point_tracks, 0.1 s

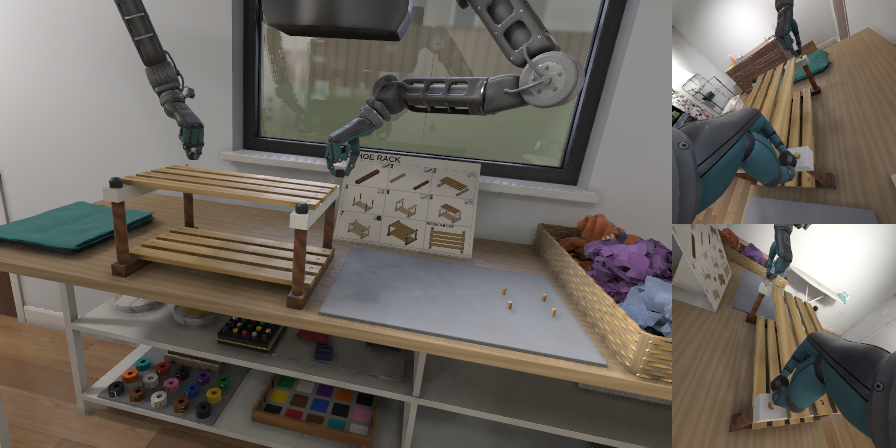R -398 -194 1083, -7 95 31, 77 25 -59, 10, tips 16 30 124, 16 64 125, 7 45 62, -10 43 55. L 13 -137 1006, -9 95 32, 97 0 26, 10, tips 15 -30 124, 15 -66 125, 7 -45 63, -10 -43 56. Base. Camera 426, 8 -95 -31
0: (189.5, 107.9, 1.045)
1: (188.6, 152.2, 1.091)
2: (194.7, 153.7, 1.074)
3: (0.016, 0.030, 0.124)
4: (0.016, 0.064, 0.125)
5: (0.007, 0.045, 0.062)
6: (-0.010, 0.043, 0.055)
10: (344.2, 121.8, 0.968)
11: (345.4, 169.9, 1.010)
12: (334.3, 169.4, 1.002)
13: (0.015, -0.030, 0.124)
14: (0.015, -0.066, 0.125)
15: (0.007, -0.045, 0.063)
16: (-0.010, -0.043, 0.056)
base: (0.000, 0.000, 0.000)

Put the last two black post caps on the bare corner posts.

0: (189.9, 108.0, 1.045)
1: (189.9, 152.5, 1.088)
2: (194.0, 153.5, 1.076)
3: (0.017, 0.040, 0.121)
4: (0.017, 0.054, 0.123)
5: (0.007, 0.045, 0.063)
6: (-0.010, 0.042, 0.056)
10: (344.6, 121.9, 0.968)
11: (344.0, 169.8, 1.008)
12: (336.5, 169.5, 1.003)
13: (0.016, -0.040, 0.122)
14: (0.016, -0.056, 0.122)
base: (0.000, -0.019, 0.000)
